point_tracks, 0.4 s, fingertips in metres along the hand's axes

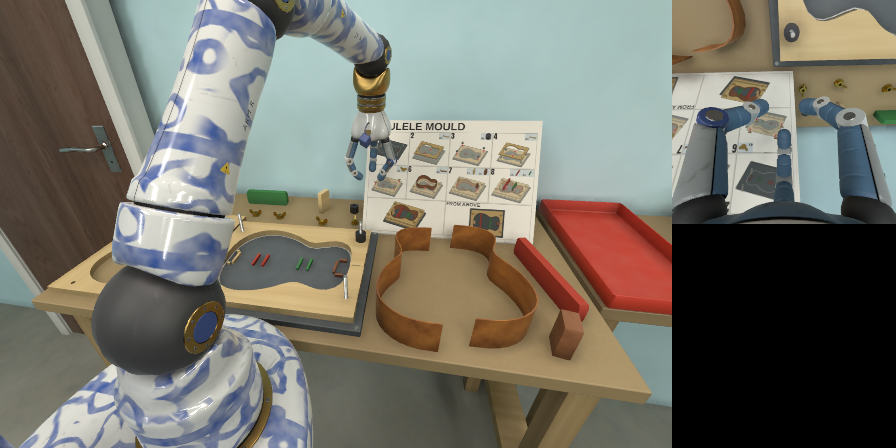R 84 -125 758, 6 80 60, -73 -37 57, 41, tips 0 -28 146, 25 14 146, -24 14 146. Base. Camera 463, -4 -86 -51
0: (370.3, 121.3, 0.686)
1: (380.2, 174.5, 0.741)
2: (360.1, 167.5, 0.775)
3 thumb: (0.000, -0.028, 0.146)
4 index: (0.025, 0.014, 0.146)
5 middle: (-0.024, 0.014, 0.146)
base: (0.000, 0.000, 0.000)

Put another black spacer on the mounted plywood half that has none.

0: (343.8, 130.9, 0.764)
1: (354.0, 179.5, 0.811)
2: (342.5, 171.2, 0.857)
